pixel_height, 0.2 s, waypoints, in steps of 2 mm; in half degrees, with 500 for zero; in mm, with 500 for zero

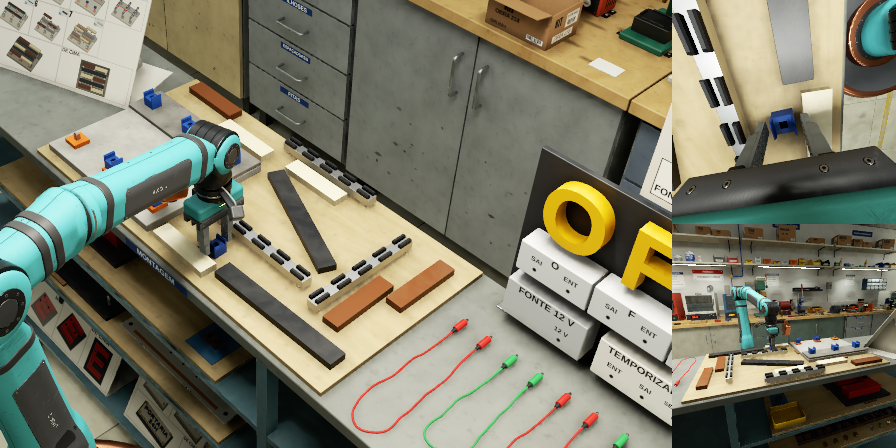R -169 1216 1318, 0 100 0, -67 0 -74, 45. Camera 2119, 3 66 75, 100 -5 0

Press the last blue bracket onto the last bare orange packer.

R215240451500501500460
